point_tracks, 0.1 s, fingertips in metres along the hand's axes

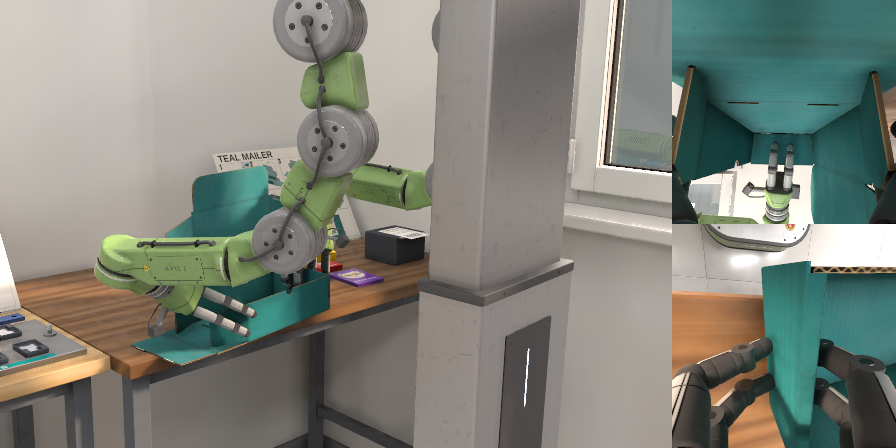R -79 137 1672, -28 96 -1, -58 -18 -80, 10, tips 18 -16 142, 18 10 140, -18 10 140, -18 -15 142. L -226 170 1497, 52 43 74, -77 -15 62, 126, tips 18 94 133, 18 -94 135, -18 -86 138, -18 85 139. Base. Camera 1324, 2 -98 -21
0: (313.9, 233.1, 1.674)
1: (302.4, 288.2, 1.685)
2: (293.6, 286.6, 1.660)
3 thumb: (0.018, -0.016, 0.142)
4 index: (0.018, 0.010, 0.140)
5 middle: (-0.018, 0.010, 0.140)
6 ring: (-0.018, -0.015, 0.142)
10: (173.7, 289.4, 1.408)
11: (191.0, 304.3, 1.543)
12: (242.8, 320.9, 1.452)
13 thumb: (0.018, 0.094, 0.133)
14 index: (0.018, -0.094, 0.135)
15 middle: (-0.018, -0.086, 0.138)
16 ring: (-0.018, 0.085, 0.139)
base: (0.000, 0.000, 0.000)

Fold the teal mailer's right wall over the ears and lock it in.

0: (314.1, 234.6, 1.676)
1: (301.0, 289.3, 1.682)
2: (295.3, 288.2, 1.666)
3 thumb: (0.018, -0.001, 0.138)
4 index: (0.018, -0.002, 0.137)
5 middle: (-0.018, -0.004, 0.136)
6 ring: (-0.018, 0.010, 0.133)
10: (174.3, 289.5, 1.409)
11: (191.6, 304.3, 1.544)
12: (243.4, 320.9, 1.453)
13 thumb: (0.018, 0.093, 0.133)
14 index: (0.018, -0.094, 0.134)
15 middle: (-0.018, -0.082, 0.141)
16 ring: (-0.018, 0.081, 0.141)
